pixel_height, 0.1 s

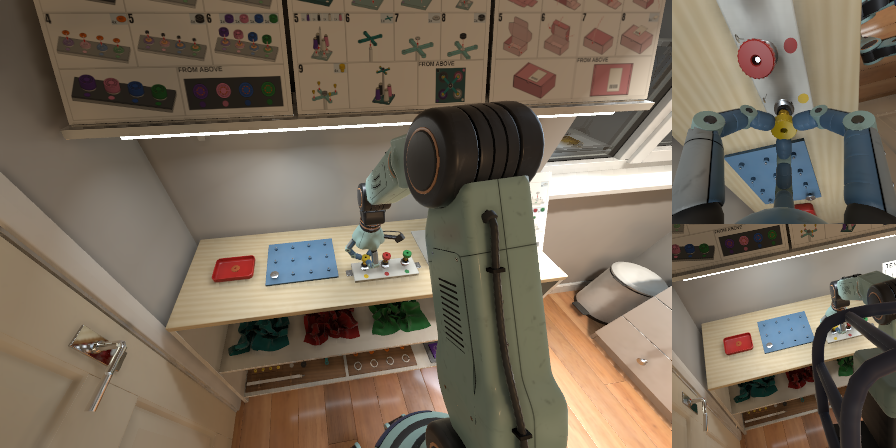R 95 601 496, 0 100 1, -63 1 -78, 22, tips 0 -19 132, 17 9 132, -16 9 132. Base. Head -25 42. Camera 666, 0 67 74, 100 0 0

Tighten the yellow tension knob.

R364258065499552501485t500508496i488494493m512493492 B500500500
